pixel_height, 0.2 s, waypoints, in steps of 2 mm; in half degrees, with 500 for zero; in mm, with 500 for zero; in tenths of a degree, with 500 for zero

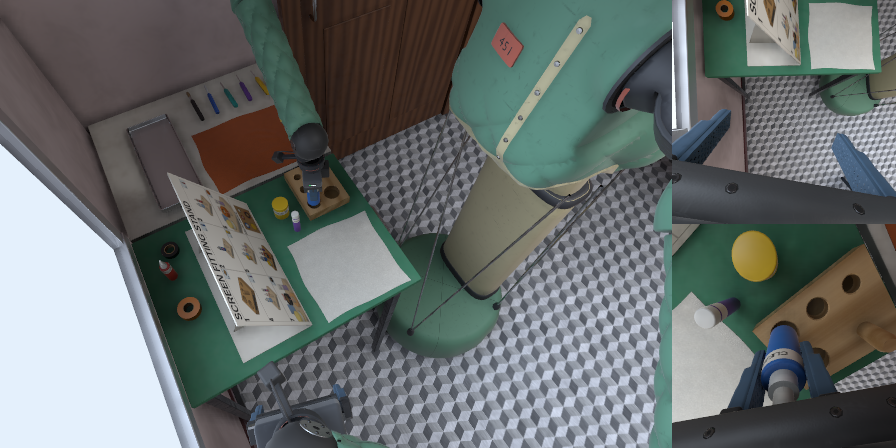R -63 981 650, 0 100 0, -8 0 100, 35. L -56 699 73, -10 91 39, 97 0 25, 110. Base. Camera 1880, 0 87 48, 100 0 0

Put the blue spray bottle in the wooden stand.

R313194437500500500465 L298402590500500500500 B500500500
